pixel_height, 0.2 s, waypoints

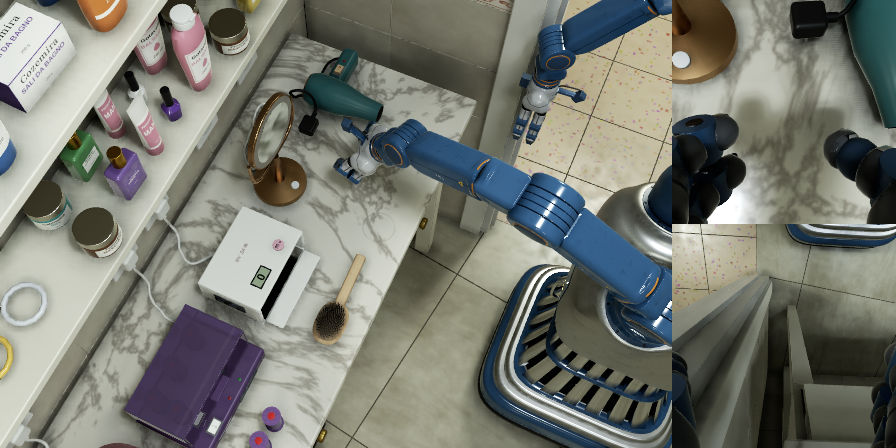R 392 1542 1003, 0 100 0, -43 0 -90, 115, tips 0 -72 116, 15 70 117, -15 70 117. L -7 1473 861, -43 81 40, 49 -16 86, 49, tips 0 36 115, 15 -36 117, -15 -36 117. Camera 1577, -3 90 43, 100 3 0

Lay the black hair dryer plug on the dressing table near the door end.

R535108035 L350138103510500511506t500504501i500498501m500498501
